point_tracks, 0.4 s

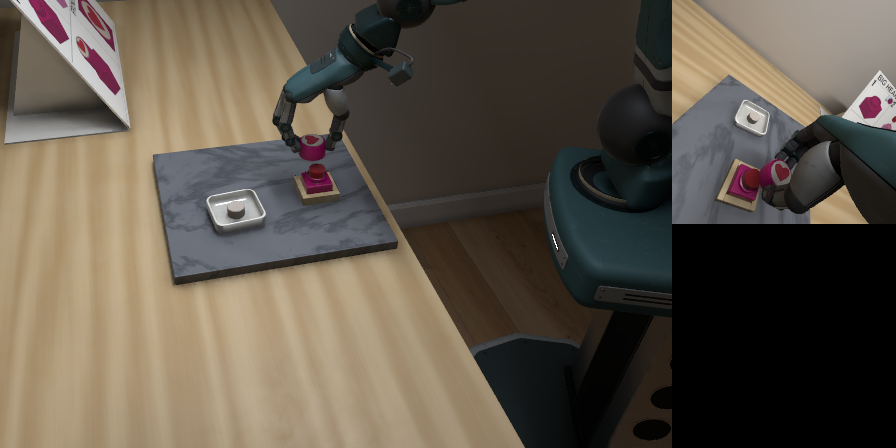R -34 -116 980, -4 77 64, -100 -2 -4, 31, tips 15 23 124, 21 69 125, 4 69 126. Camera 628, 5 -77 -64
0: (312.9, 62.7, 0.904)
1: (329.2, 141.1, 0.981)
2: (292.9, 140.2, 0.979)
3: (0.015, 0.023, 0.124)
4: (0.021, 0.069, 0.125)
5: (0.004, 0.069, 0.126)

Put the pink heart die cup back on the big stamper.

0: (319.1, 72.4, 0.894)
1: (330.5, 150.4, 0.972)
2: (304.6, 150.5, 0.969)
3: (0.015, 0.031, 0.122)
4: (0.021, 0.064, 0.124)
5: (0.004, 0.066, 0.125)
